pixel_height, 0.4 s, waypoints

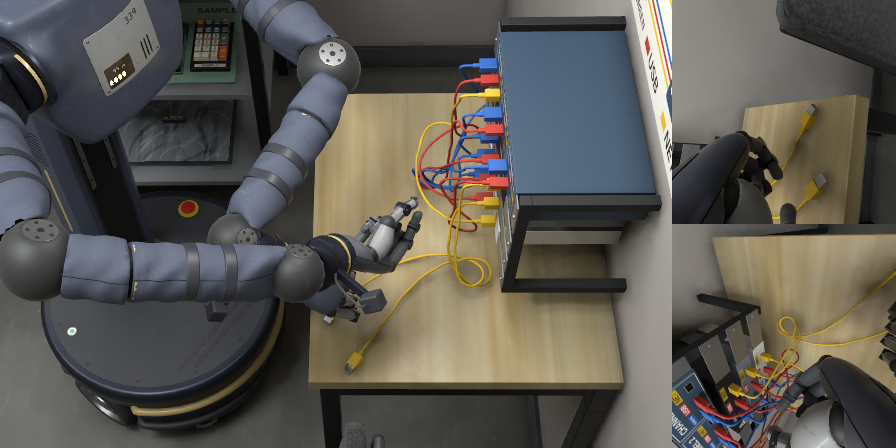R 74 1173 790, 62 -13 77, 22 98 -1, 7, tips 16 32 123, 16 63 124, 6 44 73, -10 40 65, -21 39 59. L -37 1349 753, 30 86 41, -80 -1 60, 15, tips 17 -25 107, 17 -68 107, 7 -44 74, -10 -40 66, -22 -39 60. Camera 1394, -2 84 55, 100 3 0

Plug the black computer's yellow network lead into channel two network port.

R405222232492480491508t499494502i498505502m500500502r500500502l500500500 L335297045499500500499t500500500i500500500m500500500r500500500l500500500
